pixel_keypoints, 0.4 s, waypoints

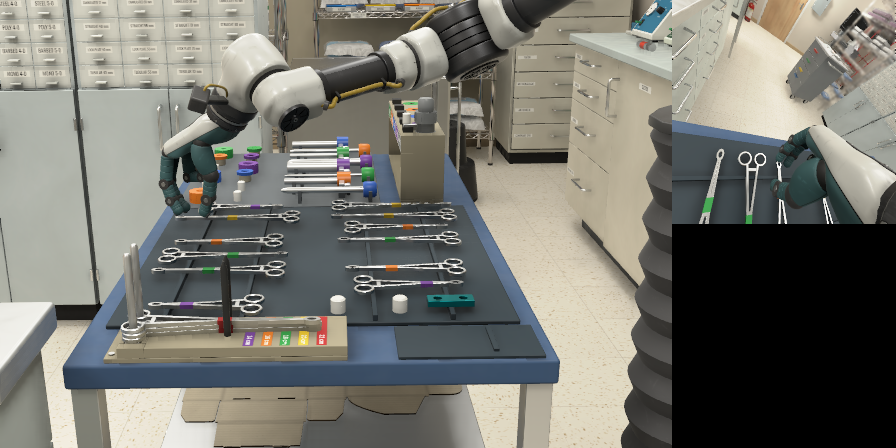R -202 -26 1208, 1 95 30, -89 -13 44, 24, tips 15 27 125, 24 66 125, 6 67 126, -10 40 66, -22 39 59. Base. Camera 426, -1 -95 -31

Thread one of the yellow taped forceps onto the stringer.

R389343589398463582390453592t500500500i500501500m500501500r500500500l500500500 B500500500
